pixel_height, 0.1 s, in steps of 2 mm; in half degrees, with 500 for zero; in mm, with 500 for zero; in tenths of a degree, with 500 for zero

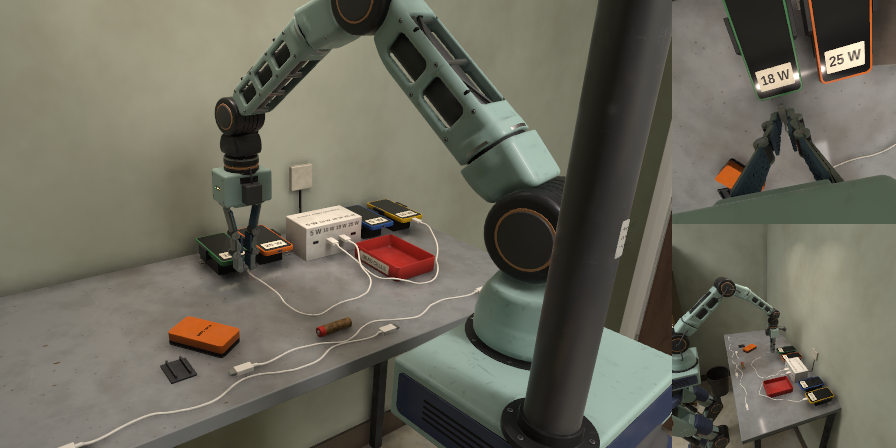R -165 456 979, -1 100 0, 82 0 57, 11. Base. Camera 1316, 1 36 93, 100 -3 0

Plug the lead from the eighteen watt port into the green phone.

R244258430500500500489 B500500500
